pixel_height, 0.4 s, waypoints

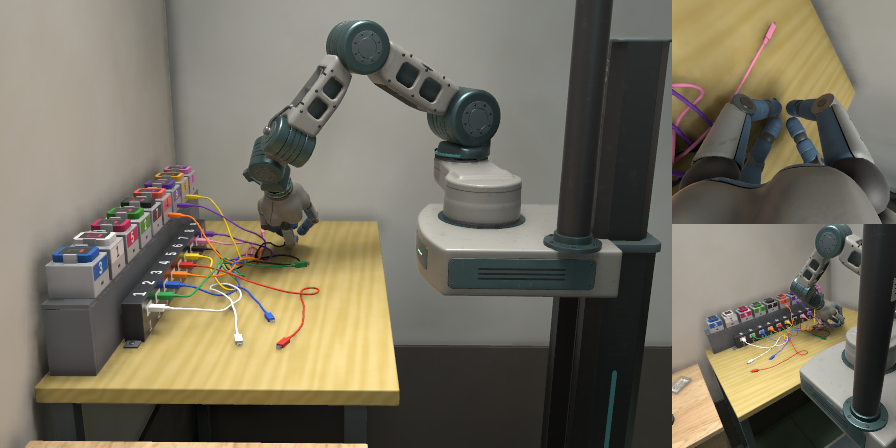R -97 438 1506, 12 74 67, 99 -14 -3, 16, tips 0 -18 158, 17 0 157, 0 17 157, -17 0 157. Base. Camera 479, 0 27 96, 100 0 0

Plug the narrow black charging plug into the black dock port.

R292233033500500500501t500500500i500500500m500501500r500500500
